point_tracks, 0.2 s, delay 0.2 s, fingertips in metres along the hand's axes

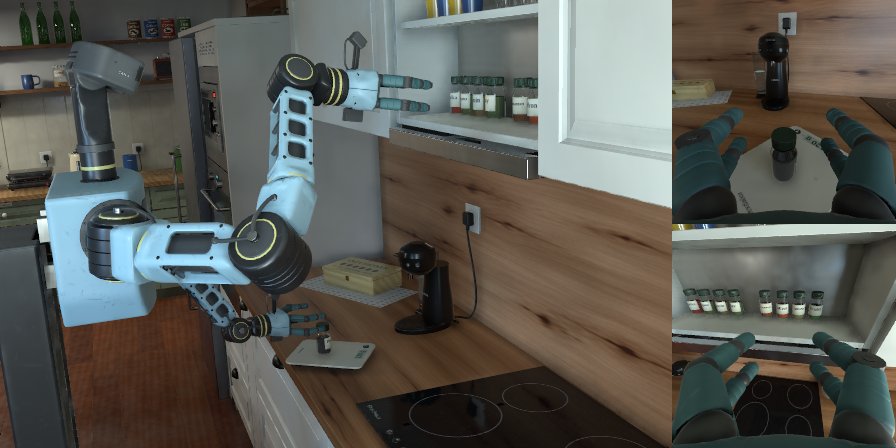R 128 -220 1286, 90 2 45, 44 18 -88, 59, tips 19 -38 131, 19 38 131, -19 37 131, -19 -37 131. L -66 256 2062, 88 -9 47, 48 17 -86, 87, tips 19 52 131, 19 -51 131, -19 -51 131, -19 51 131. Camera 1687, -6 -97 -22
0: (347.5, 87.5, 1.232)
1: (398.1, 93.6, 1.320)
2: (422.3, 94.9, 1.251)
3 thumb: (0.019, -0.038, 0.131)
4 index: (0.019, 0.038, 0.131)
5 middle: (-0.019, 0.037, 0.131)
6 ring: (-0.019, -0.037, 0.131)
10: (270.8, 323.1, 2.005)
11: (320.0, 321.9, 2.016)
12: (302.4, 311.2, 2.108)
13 thumb: (0.019, 0.052, 0.131)
14 index: (0.019, -0.051, 0.131)
15 middle: (-0.019, -0.051, 0.131)
16 ring: (-0.019, 0.051, 0.131)

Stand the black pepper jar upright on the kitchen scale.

0: (346.9, 87.3, 1.232)
1: (397.4, 93.4, 1.321)
2: (421.9, 94.8, 1.250)
10: (245.4, 306.1, 1.961)
11: (297.9, 306.0, 1.961)
12: (277.2, 293.4, 2.074)
13 thumb: (0.019, 0.065, 0.131)
14 index: (0.019, -0.065, 0.131)
15 middle: (-0.019, -0.066, 0.131)
16 ring: (-0.019, 0.065, 0.131)
